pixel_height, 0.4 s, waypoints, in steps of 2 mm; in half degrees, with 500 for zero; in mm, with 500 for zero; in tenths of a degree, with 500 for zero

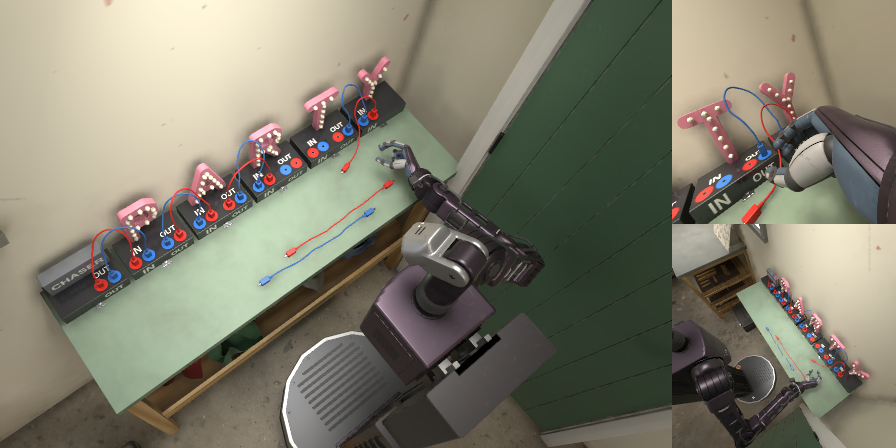R 271 1335 827, -87 39 32, 26 -19 95, 21, tips 13 22 105, 20 56 105, 5 56 106, -8 34 55, -18 33 50. Base. Camera 2285, 10 90 42, 99 -11 0

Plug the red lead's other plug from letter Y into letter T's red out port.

R376153472510450492499t500500500i500500500m500501500r500500500l500500500 B500500500
